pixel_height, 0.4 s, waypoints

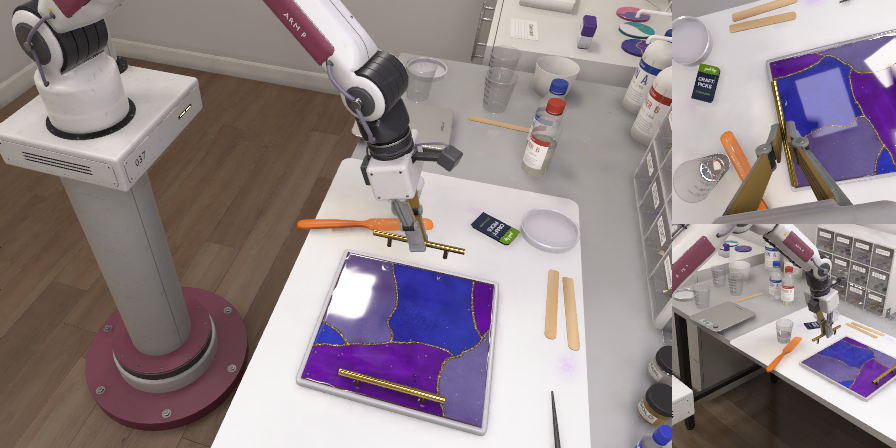R 143 631 612, 31 95 -9, -28 0 -96, 8. Camera 721, 1 70 71, 100 -2 0

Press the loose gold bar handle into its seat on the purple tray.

R414254055499500499492
